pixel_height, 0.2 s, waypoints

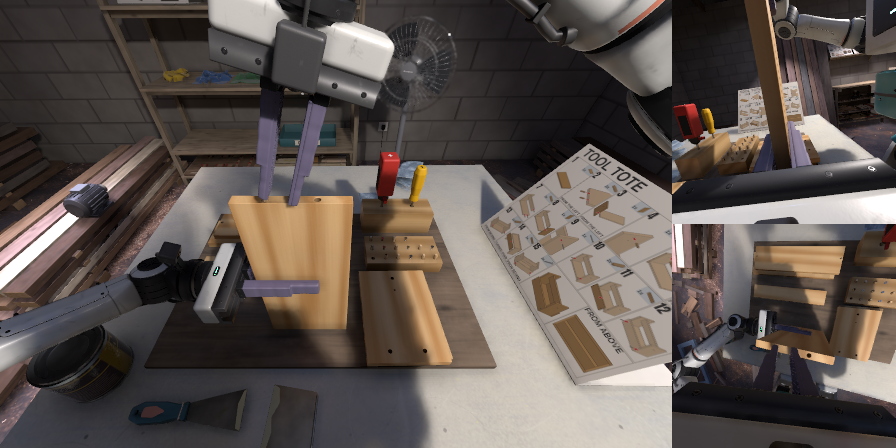R -64 170 244, -28 96 1, 96 28 -1, 22. L -39 355 247, 100 0 0, 0 0 -100, 15. Base. Head 0 43. Camera 530, 0 68 73, 100 0 0

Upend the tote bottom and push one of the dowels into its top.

R278194350498500498499 L312281172500500500485 B500500500 E501500
